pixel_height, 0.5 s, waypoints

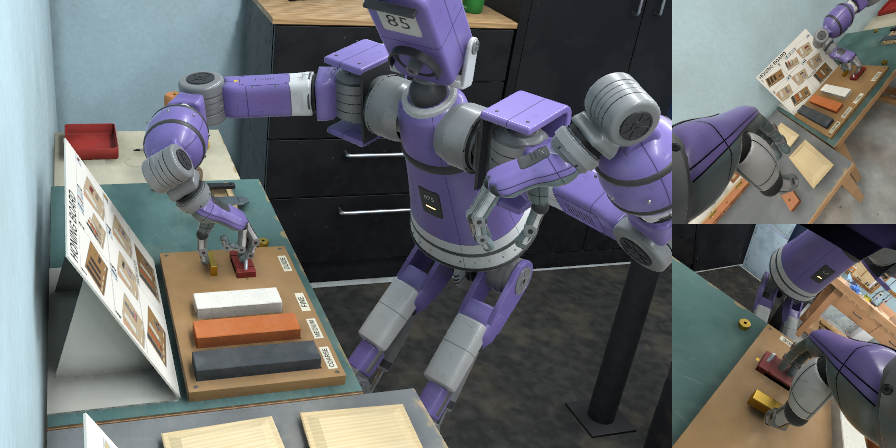R -139 790 1379, 2 100 1, 96 -3 29, 55, tips 15 9 125, 24 80 125, 6 79 125, -10 41 66. L 269 494 974, 0 100 0, 100 0 -6, 30, tips 15 -24 124, 21 -69 126, 4 -69 125, -12 -70 122. Base. Camera 834, 4 45 89, 100 -9 0

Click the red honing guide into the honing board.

R225239078499500503494t500507500i500500500m500502501r500500500 L503235340500500500501t500500500i500500500m500500500r500500500
